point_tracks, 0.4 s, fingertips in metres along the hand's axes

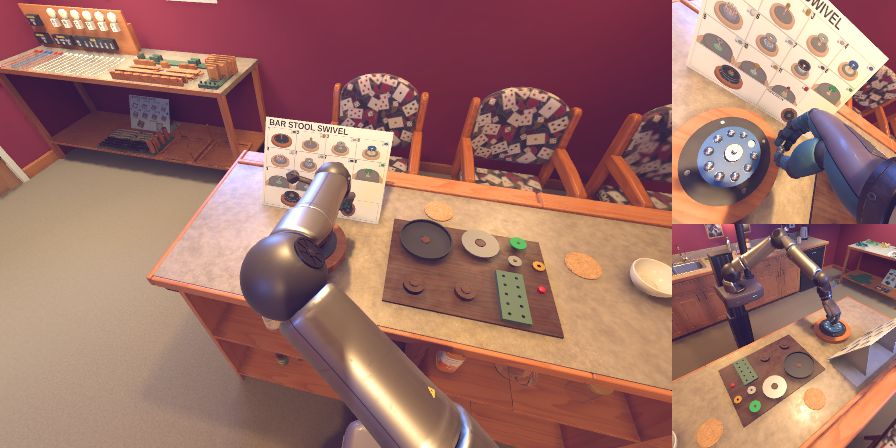R -15 -21 893, -11 73 68, 26 -64 72, 8, tips 15 36 124, 24 59 125, 6 59 125, -10 43 56, -22 42 51. Base. Camera 774, 0 -68 -73
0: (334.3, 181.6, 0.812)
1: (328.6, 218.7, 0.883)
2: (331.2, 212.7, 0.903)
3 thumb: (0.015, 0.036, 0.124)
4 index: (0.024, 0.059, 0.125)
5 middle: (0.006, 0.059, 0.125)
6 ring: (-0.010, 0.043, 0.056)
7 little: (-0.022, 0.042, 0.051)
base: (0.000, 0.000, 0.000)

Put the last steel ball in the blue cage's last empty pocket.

0: (321.8, 180.6, 0.834)
1: (317.0, 216.1, 0.908)
2: (319.0, 211.9, 0.923)
3 thumb: (0.017, 0.049, 0.119)
4 index: (0.023, 0.053, 0.124)
5 middle: (0.006, 0.054, 0.122)
